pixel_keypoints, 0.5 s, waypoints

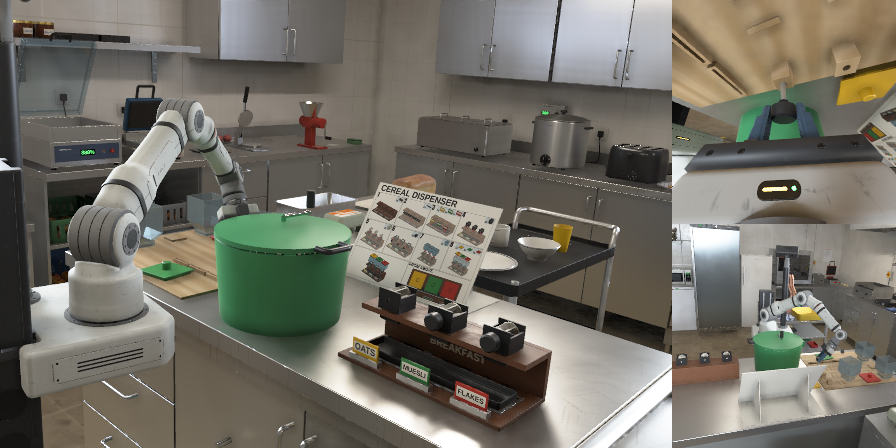R -254 64 1930, 26 93 -28, 85 -8 51, 34. Base. Camera 641, 5 -97 -25

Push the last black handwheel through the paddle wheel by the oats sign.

R402449490408509496414508487 B500500500
